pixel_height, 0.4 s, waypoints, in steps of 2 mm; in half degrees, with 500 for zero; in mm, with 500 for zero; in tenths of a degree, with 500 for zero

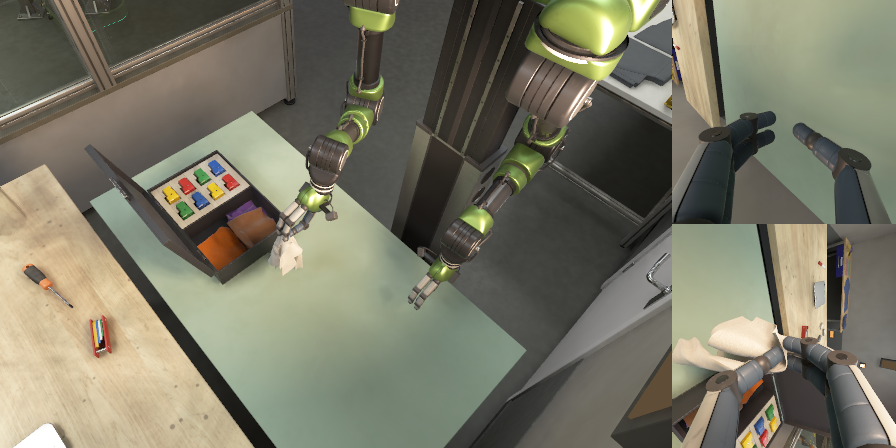R -97 942 593, -60 58 -55, -46 -81 -36, 0, tips 0 -9 144, 12 7 145, -12 8 146. L 254 1107 492, -49 74 -45, 55 67 50, 18, tips 0 18 145, 12 -17 146, -12 -17 146. Base. Camera 2084, 2 83 55, 100 -3 0

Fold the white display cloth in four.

R285233571t500501500i500498499m500498500 L417299489500500500501t500500500i500500500m500500500 B500500500
